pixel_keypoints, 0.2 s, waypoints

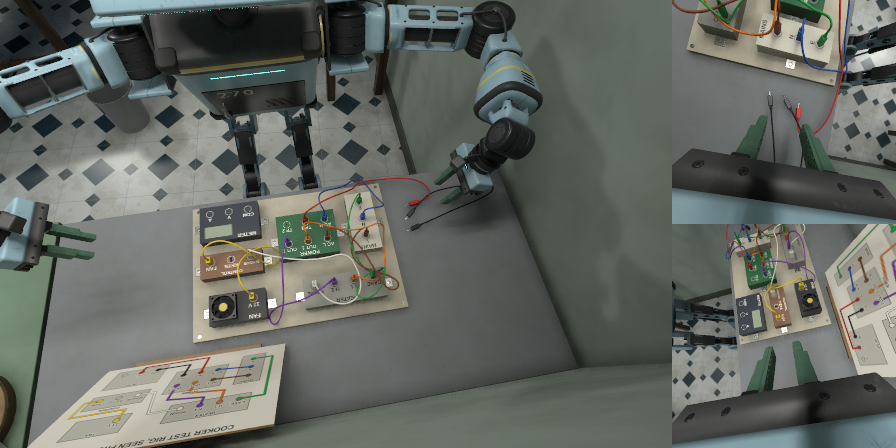R -473 42 675, 56 25 79, 16 90 -40, 25. L 270 -84 898, -42 43 80, -16 -90 40, 46. Base. Camera 932, 0 -40 -91

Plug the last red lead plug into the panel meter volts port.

R170510500 L624414590582445548595474552 B501500500
